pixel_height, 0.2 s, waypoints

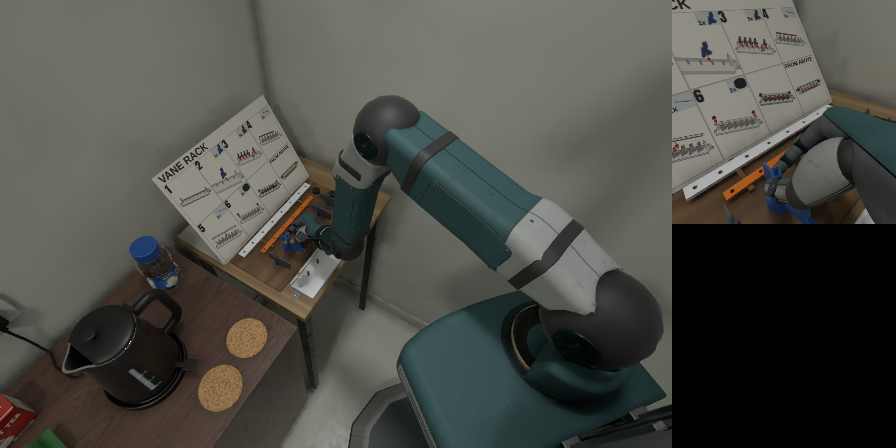R -129 806 585, -72 70 1, 1 0 100, 0, tips 15 36 124, 16 58 125, 6 44 71. Base. Camera 878, 0 79 62, 100 0 0

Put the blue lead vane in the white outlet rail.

R290229102500502500499t500507498i501493498m500500498 B500500500
